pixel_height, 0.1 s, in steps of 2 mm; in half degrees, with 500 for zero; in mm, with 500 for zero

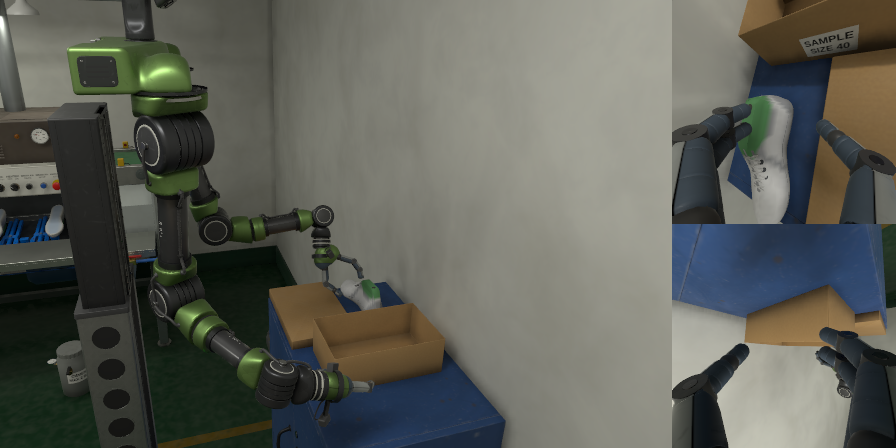R 52 773 951, 39 52 76, -91 13 38, 78, tips 0 -48 146, 12 47 147, -12 47 146. L 62 785 1448, 66 68 -31, -74 55 -38, 71, tips 0 45 145, 12 -44 147, -12 -44 147. Camera 1803, 1 37 93, 100 -2 0

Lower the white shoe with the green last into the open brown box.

R350380515500500500501t500500500m500500500 L354273511497504508501t500500500i500500500m500500500
